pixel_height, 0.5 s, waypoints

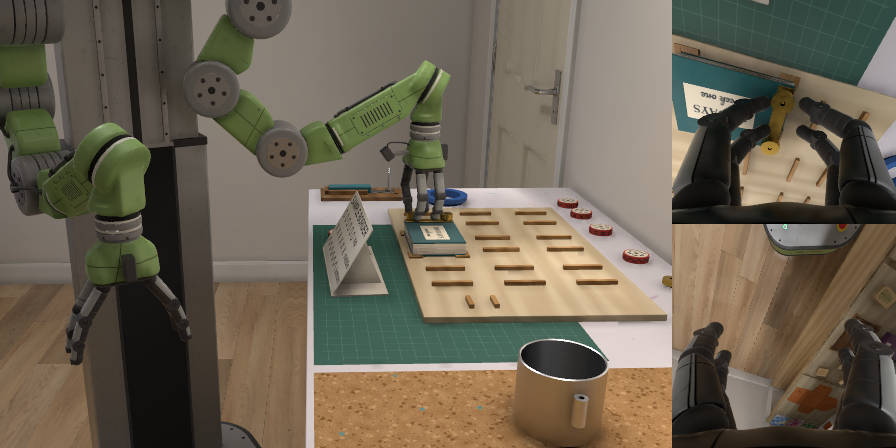R -285 460 907, 0 100 0, 88 0 47, 126, tips 18 -74 147, 18 74 147, -18 74 147, -18 -74 147. L 174 428 1411, 0 100 0, -26 0 97, 30, tips 18 23 147, 18 -23 147, -18 -23 147, -18 23 147. Base. Camera 490, 0 31 95, 100 0 0

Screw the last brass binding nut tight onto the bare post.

R128337030500500500500 L413208061501371499501t500500500i500499500m500501499r500499499
